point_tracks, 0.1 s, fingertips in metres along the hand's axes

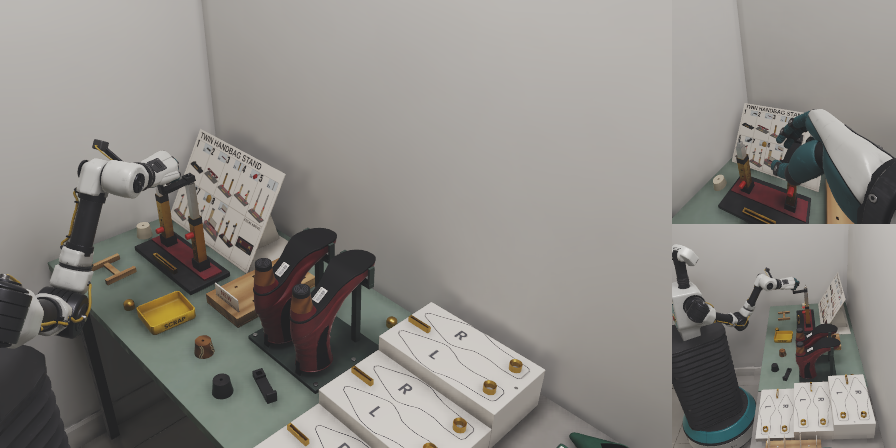R -441 -119 1613, -26 27 93, 67 -64 37, 26, tips 15 26 124, 24 67 125, 6 67 125, -10 40 66, -22 39 59. Base. Camera 1076, 0 -85 -52
0: (156.5, 157.0, 1.502)
1: (148.9, 180.4, 1.604)
2: (163.4, 169.1, 1.622)
3 thumb: (0.015, 0.026, 0.124)
4 index: (0.024, 0.067, 0.125)
5 middle: (0.006, 0.067, 0.125)
6 ring: (-0.010, 0.040, 0.066)
7 little: (-0.022, 0.039, 0.059)
base: (0.000, 0.000, 0.000)

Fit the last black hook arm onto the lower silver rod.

0: (157.2, 152.2, 1.490)
1: (147.5, 172.3, 1.594)
2: (162.5, 161.1, 1.610)
5 middle: (0.007, 0.067, 0.125)
